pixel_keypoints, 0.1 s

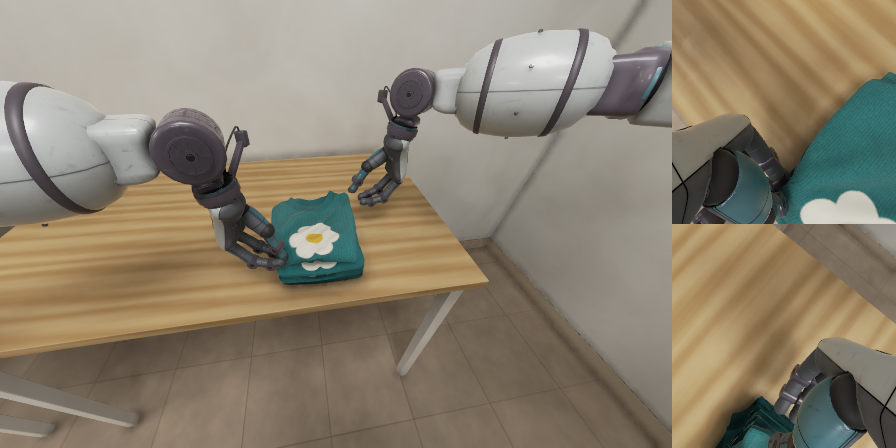R 64 -85 602, -73 60 32, 64 46 61, 23, tips 21 36 153, 30 79 155, 6 79 155. L -116 61 475, 71 54 46, 71 -51 -49, 0, tips 15 -57 150, 29 -69 156, 5 -64 153. Base. Head -10 42. Camera 1249, 0 -74 -67

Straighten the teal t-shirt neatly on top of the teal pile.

R561397455519441465526450452t501513497i500492498m500496498 L392495499t510476489i500525489m502509495 B500500500
